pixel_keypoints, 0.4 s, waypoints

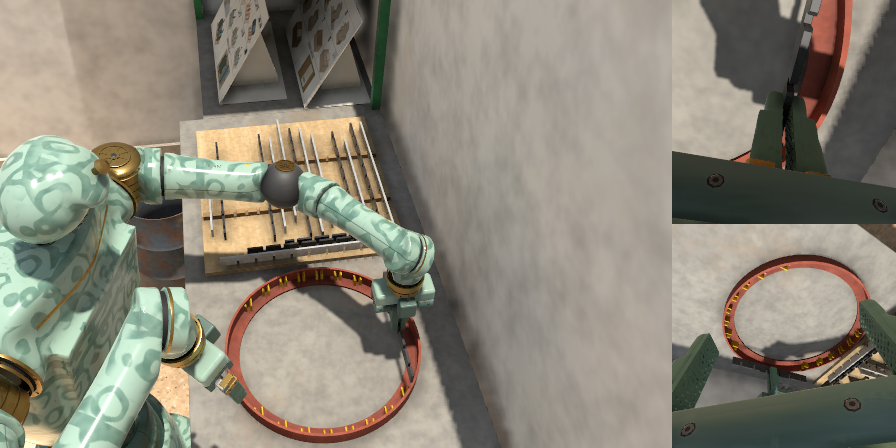R -186 213 971, 11 48 87, -80 -48 36, 110. L 122 195 1329, -3 69 72, 99 -10 13, 5. Base. Camera 1176, 3 -68 -74

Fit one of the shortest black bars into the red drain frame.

R346678500405756500340681500 L565594507564649506555651507 B500500500
